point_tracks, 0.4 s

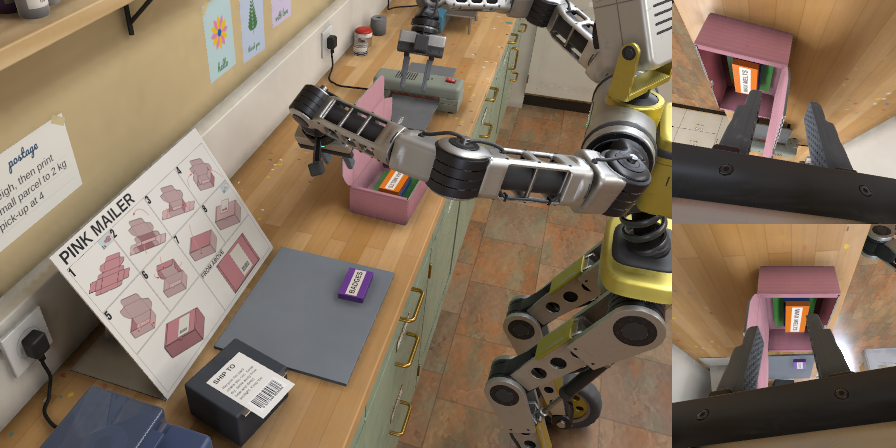R 189 -341 1561, -18 97 17, 98 20 -10, 41. L 6 -131 1310, 24 36 90, -91 -23 33, 41. Base. Camera 862, 0 -80 -60
0: (422.5, 33.3, 1.540)
1: (400.2, 81.3, 1.564)
2: (424.8, 85.7, 1.558)
10: (322.8, 130.2, 1.201)
11: (324.3, 156.0, 1.320)
12: (351.4, 161.9, 1.300)
base: (0.000, 0.000, 0.000)

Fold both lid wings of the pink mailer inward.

0: (401.1, 55.3, 1.568)
1: (379.6, 101.8, 1.588)
2: (401.3, 105.7, 1.569)
10: (329.2, 144.4, 1.254)
11: (331.8, 168.4, 1.371)
12: (353.6, 173.0, 1.354)
